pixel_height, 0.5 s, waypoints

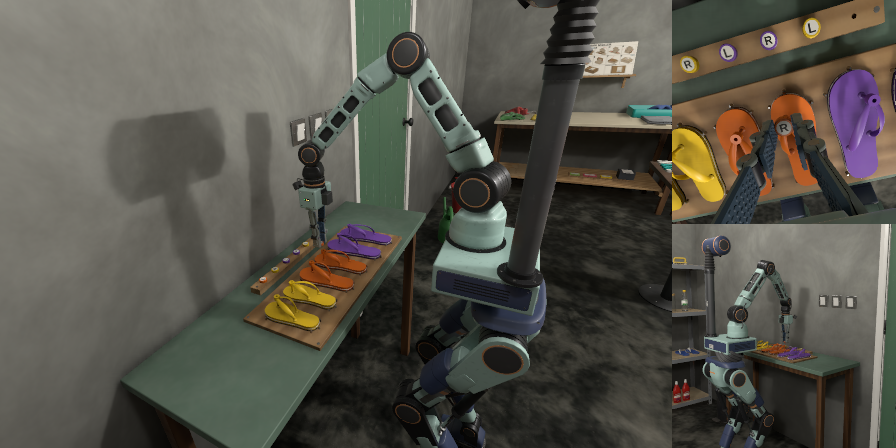R -82 520 967, 1 100 -1, 47 0 88, 21. Base. Camera 612, -2 44 90, 100 6 0

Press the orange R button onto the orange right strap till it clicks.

R321240085500500500479 B500500500
